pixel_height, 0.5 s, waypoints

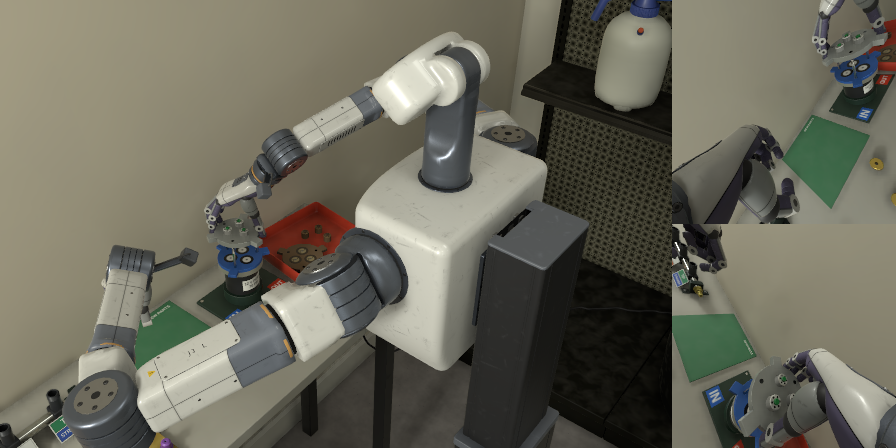R -218 1040 1349, -2 100 0, -99 -2 16, 91, tips 15 -7 124, 21 99 125, 4 99 125, -12 93 122, -28 95 107. L -372 1045 1101, 0 100 0, 43 0 -90, 18, tips 17 -24 106, 18 -70 108, 6 -44 74, -10 -40 66, -21 -39 60. Base. Camera 1227, -1 61 80, 100 1 0

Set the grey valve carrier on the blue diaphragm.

R237230183500501500485t501523503i499482502m500494501r501497500l500500500 L141312183500500500501t500500500i500499500m500500500r500500500l500500500
